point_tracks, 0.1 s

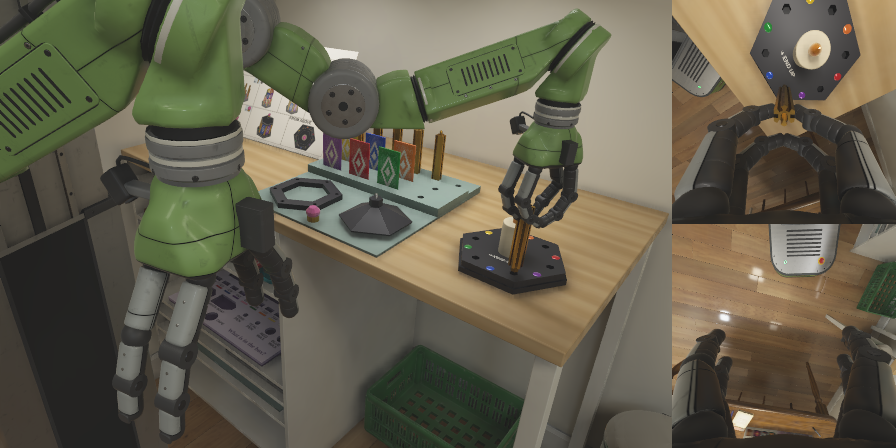R -91 96 410, -1 89 46, 45 -41 79, 126, tips 18 -74 147, 18 74 147, -18 74 147, -18 -74 147. L 306 -12 808, -2 88 47, 96 -11 25, 13, tips 18 14 145, 18 -15 145, -18 -5 141, -18 5 141. Base. Camera 501, 1 -89 -46
0: (202.7, 208.3, 0.354)
1: (150.5, 410.2, 0.352)
2: (270.2, 297.4, 0.468)
3: (0.018, -0.074, 0.147)
4: (0.018, 0.074, 0.147)
5: (-0.018, 0.074, 0.147)
6: (-0.018, -0.074, 0.147)
10: (549.0, 141.3, 0.752)
11: (541.7, 214.3, 0.812)
12: (523.1, 216.6, 0.804)
13: (0.018, 0.014, 0.145)
14: (0.018, -0.015, 0.145)
15: (-0.018, -0.005, 0.141)
16: (-0.018, 0.005, 0.141)
base: (0.000, 0.000, 0.000)

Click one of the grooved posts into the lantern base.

0: (202.6, 208.3, 0.354)
1: (150.6, 410.2, 0.352)
2: (270.2, 297.3, 0.468)
10: (548.6, 144.3, 0.754)
11: (537.7, 217.3, 0.813)
12: (526.6, 218.8, 0.808)
13: (0.018, -0.017, 0.125)
14: (0.018, 0.030, 0.113)
15: (-0.018, 0.028, 0.117)
16: (-0.018, -0.028, 0.117)
